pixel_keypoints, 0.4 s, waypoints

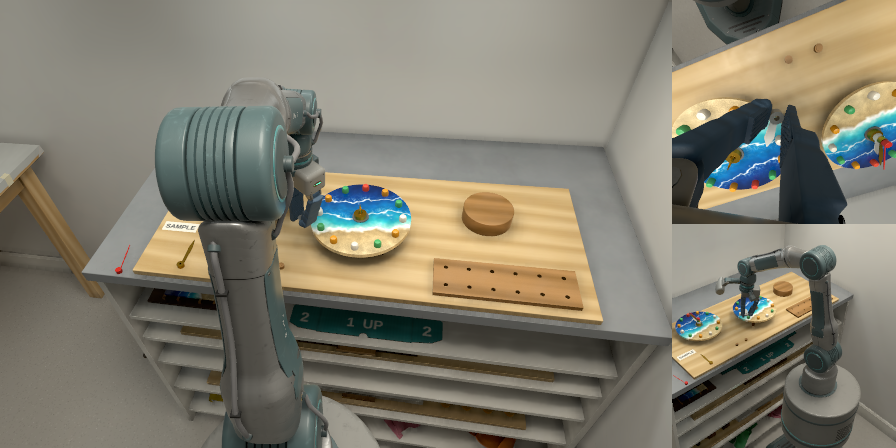R -77 -19 973, -1 68 73, -69 -53 48, 17. Base. Camera 789, -5 -71 -71

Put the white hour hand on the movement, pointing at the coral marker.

R522391514517462520502455503 B500500500
